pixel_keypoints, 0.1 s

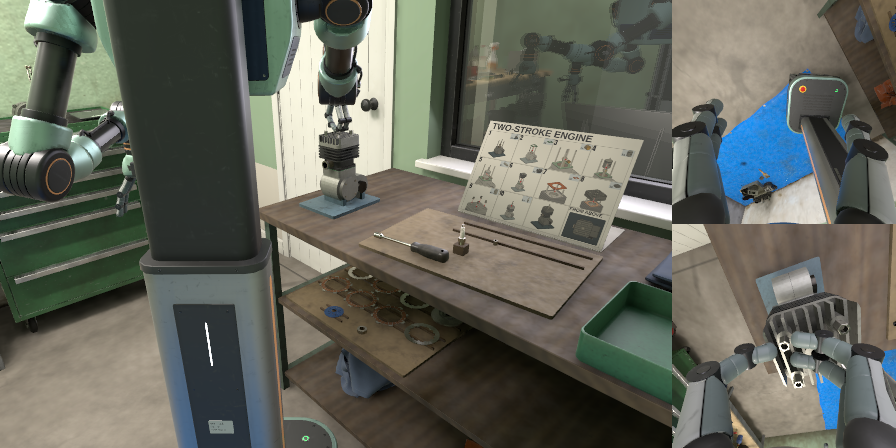R 3 -300 1458, 2 92 40, 49 34 -80, 13, tips 0 -16 130, 12 15 131, -12 14 130. L -474 -38 1149, 3 92 39, 100 -2 -3, 126, tips 0 75 145, 12 -74 147, -12 -74 147. Base. Camera 540, -2 -92 -40

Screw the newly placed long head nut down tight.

R500304499495360497506362500t500499500i500500500m500500500 L305408500343475500287477500 B500500500
